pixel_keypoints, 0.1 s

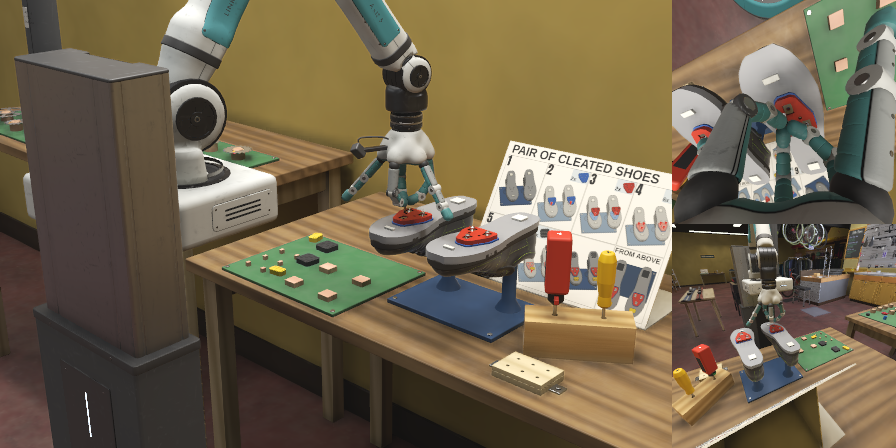R 131 -36 1784, 1 94 34, 52 -30 80, 4, tips 0 -9 133, 108 -35 134, 7 8 133, -7 7 133, -104 -34 137. Base. Camera 809, -2 -94 -35

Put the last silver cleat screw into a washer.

R567381504564473506568469503t500501499i501500500m498498498r502499498l497500497 B500500500
